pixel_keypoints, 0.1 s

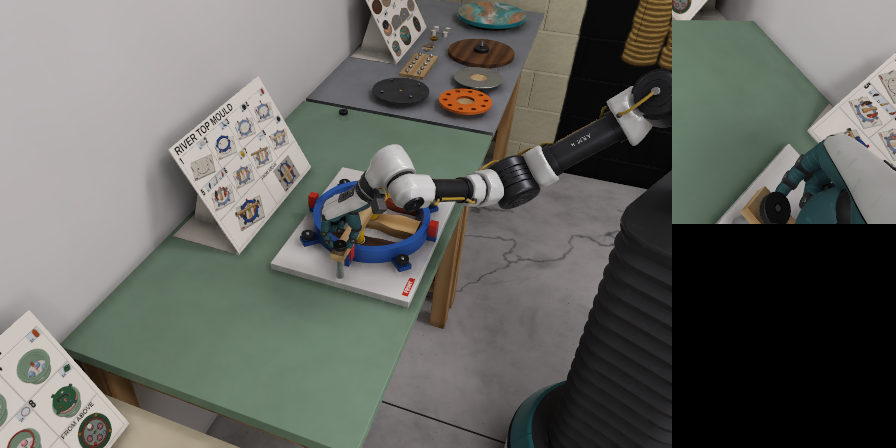R 9 41 1333, 1 79 61, -99 -7 11, 13, tips 13 28 124, 17 66 126, 6 44 70, -10 42 62, -22 41 56. Base. Camera 970, -1 -79 -61

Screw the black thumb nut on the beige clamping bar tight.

R503460499509527500498527499t502498499i498501499m500500499r500500500l500500500 B500500500
